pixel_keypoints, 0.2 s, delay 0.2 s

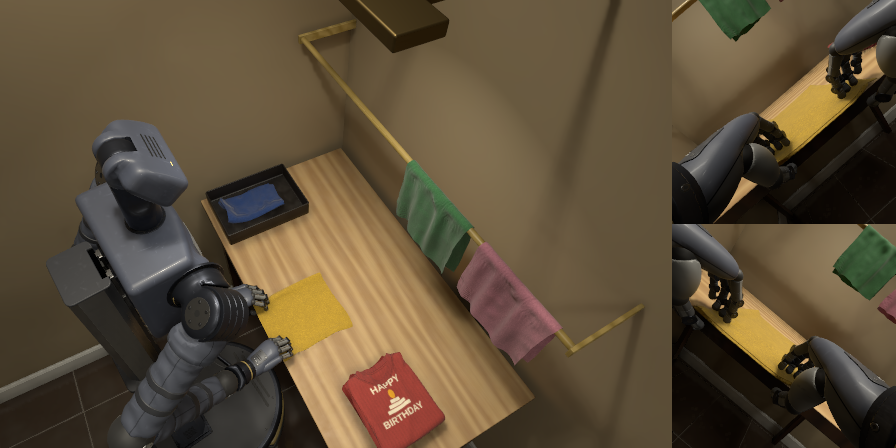R -175 383 1505, 35 22 91, 65 -76 -6, 30, tips 15 25 124, 21 70 126, 4 72 125, -12 68 122, -28 70 110. L -246 273 1580, 44 42 79, -86 46 23, 29, tips 15 -26 124, 21 -69 126, 4 -71 125, -12 -68 122, -28 -70 109. Base. Camera 2248, 4 -59 -81

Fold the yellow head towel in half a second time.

R419693501437695501444680499t500505500i500494500m500495500r500495500l501495500 L395614502416632500426624499t500496500i500504500m500505500r500505500l500505500 B500500500
